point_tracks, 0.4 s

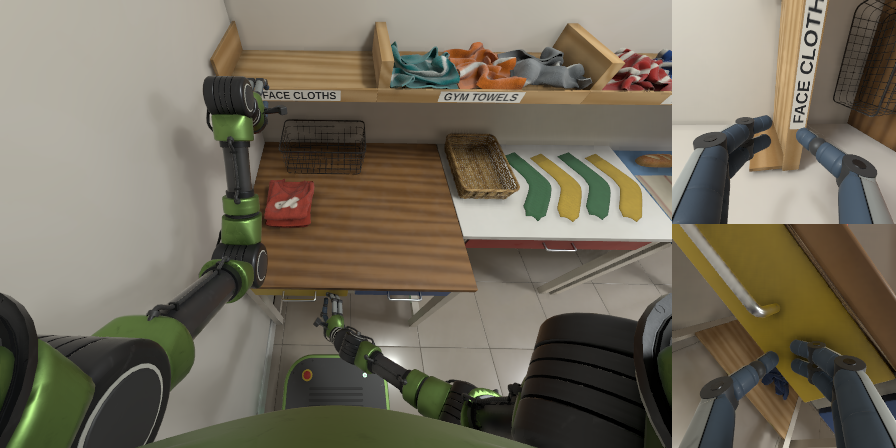R -28 285 969, -19 -62 76, 55 -71 -44, 12, tips 0 -15 145, 12 15 147, -12 14 147. L -200 -350 702, 2 -70 71, 0 71 70, 26, tips 0 22 146, 12 -21 147, -12 -21 146. Base. Head 0 57. Camera 1639, 0 -54 -84
0: (333.4, 327.4, 0.877)
1: (325.2, 300.6, 0.976)
2: (329.8, 295.6, 0.962)
3: (0.000, -0.015, 0.145)
4: (0.012, 0.015, 0.147)
5: (-0.012, 0.014, 0.147)
10: (251.2, 112.7, 0.616)
11: (263.9, 104.3, 0.718)
12: (260.5, 86.4, 0.685)
13: (0.000, 0.022, 0.146)
14: (0.012, -0.021, 0.147)
15: (-0.012, -0.021, 0.146)
base: (0.000, 0.000, 0.000)
head: (0.000, 0.999)

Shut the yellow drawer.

0: (332.9, 323.3, 0.884)
1: (324.2, 297.9, 0.985)
2: (330.4, 291.2, 0.966)
4: (0.012, 0.038, 0.151)
5: (-0.012, 0.015, 0.147)
10: (251.3, 112.7, 0.616)
11: (263.9, 104.3, 0.718)
12: (260.6, 86.4, 0.686)
15: (-0.012, -0.021, 0.147)
head: (0.000, 0.998)
